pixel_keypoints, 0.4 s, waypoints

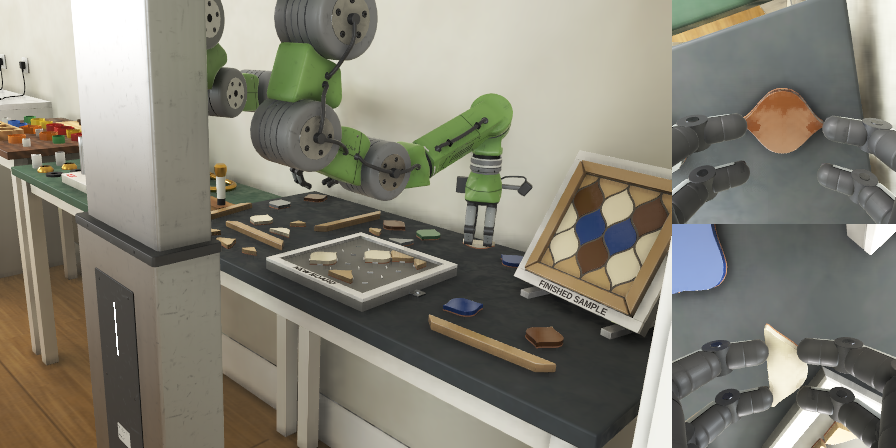R 287 40 1295, -2 96 29, -27 28 -92, 17, tips 18 -17 130, 18 16 130, -18 16 131, -18 -16 131. L -55 -103 1817, -3 96 29, 91 -10 41, 47, tips 18 32 131, 18 -31 131, -18 -31 131, -18 31 131. Base. Camera 463, 3 -96 -29

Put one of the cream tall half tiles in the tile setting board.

R622439499620524492614527506t500505497i500491495m500491495r500509495 L481381500492443501468445499t500500500i500501500m500501500r500501500 B500500500
